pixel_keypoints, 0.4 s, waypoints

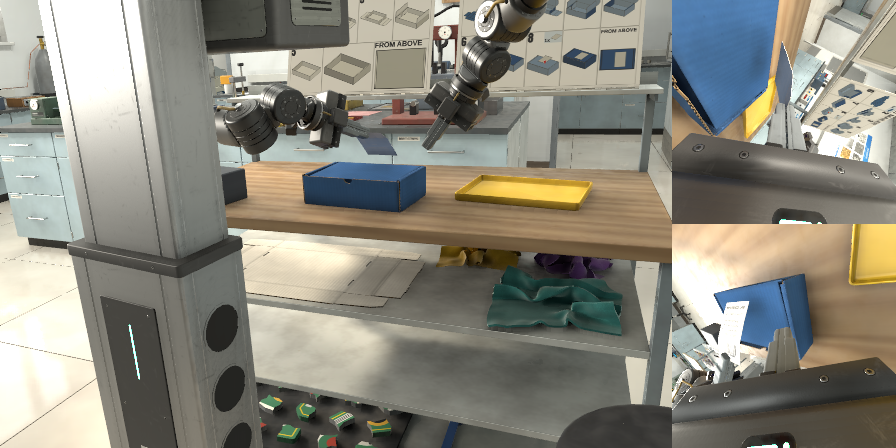R 201 -176 1208, -46 73 51, 75 63 -22, 0. L 58 -200 1219, 78 18 60, 15 -98 9, 0. Base. Camera 331, -5 -95 -29

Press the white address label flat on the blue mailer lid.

R623308500587373501596383499 L483348502527366502526375502 B500500500
